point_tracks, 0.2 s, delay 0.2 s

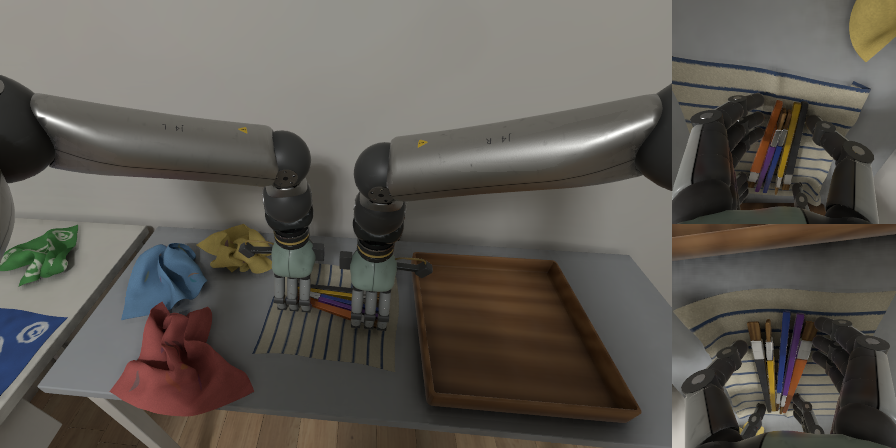R 64 152 631, 0 75 67, -10 66 -74, 77, tips 0 -53 145, 23 43 147, 0 42 146, -23 42 146. L -74 133 656, 0 74 67, 10 -67 74, 48, tips 0 35 145, 23 -31 147, 0 -31 147, -23 -31 147. Base. Camera 551, 0 -76 -66
0: (372.8, 259.9, 0.551)
1: (368.6, 281.7, 0.666)
2: (367.4, 324.0, 0.595)
3: (0.000, -0.053, 0.145)
4: (0.023, 0.043, 0.147)
5: (0.000, 0.042, 0.146)
6: (-0.023, 0.042, 0.146)
10: (293.0, 247.7, 0.576)
11: (301.2, 275.7, 0.682)
12: (294.9, 303.6, 0.631)
13: (0.000, 0.035, 0.145)
14: (0.023, -0.031, 0.147)
15: (0.000, -0.031, 0.147)
16: (-0.023, -0.031, 0.147)
base: (0.000, 0.000, 0.000)

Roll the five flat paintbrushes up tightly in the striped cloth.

0: (372.8, 257.7, 0.555)
1: (368.5, 284.2, 0.662)
2: (367.5, 316.0, 0.608)
3: (0.000, -0.038, 0.145)
4: (0.023, 0.035, 0.146)
5: (0.000, 0.033, 0.146)
6: (-0.023, 0.033, 0.146)
10: (293.3, 247.8, 0.576)
11: (300.9, 278.3, 0.677)
12: (295.9, 300.8, 0.636)
13: (0.000, 0.028, 0.144)
14: (0.023, -0.028, 0.146)
15: (0.000, -0.028, 0.147)
16: (-0.023, -0.028, 0.147)
